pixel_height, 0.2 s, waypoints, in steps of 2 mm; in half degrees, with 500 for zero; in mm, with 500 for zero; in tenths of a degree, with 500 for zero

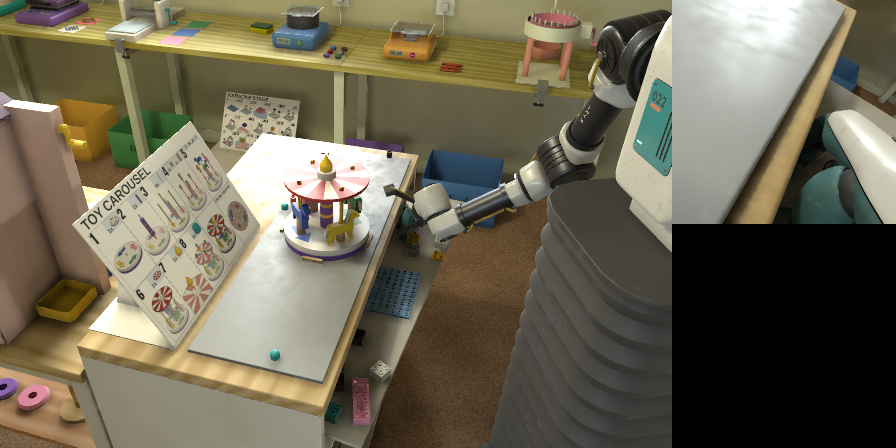R 180 940 1288, -28 96 9, 20 -4 98, 27, tips 15 26 124, 24 68 126, 6 68 125, -10 40 66, -22 39 60. Base. Camera 1652, 0 58 81, 100 0 0

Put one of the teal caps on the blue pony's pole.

R401231354500500500501t500500500m500500500r500500499l501500500 B500500500
